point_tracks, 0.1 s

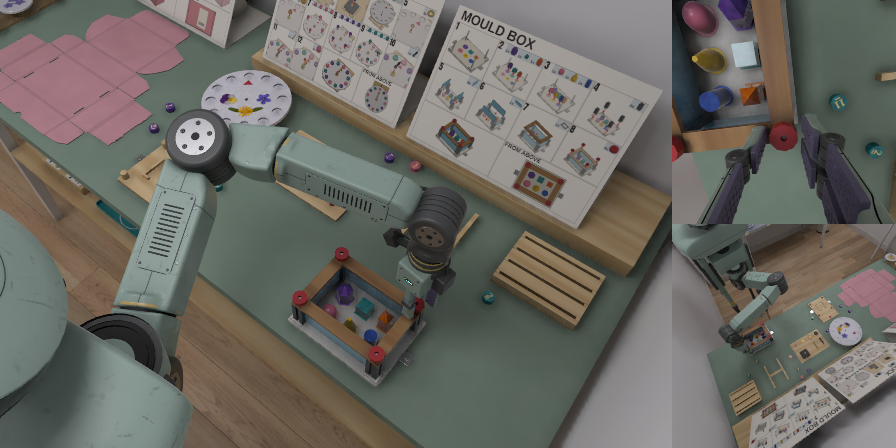R 144 136 992, 0 59 81, 72 -56 40, 35. Base. Camera 987, 0 -58 -81
0: (425.3, 264.5, 0.895)
1: (406.2, 310.1, 0.981)
2: (427.0, 290.8, 1.004)
base: (0.000, 0.000, 0.000)

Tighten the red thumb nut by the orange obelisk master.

0: (425.3, 264.6, 0.895)
1: (412.9, 304.0, 0.988)
2: (420.5, 296.9, 0.996)
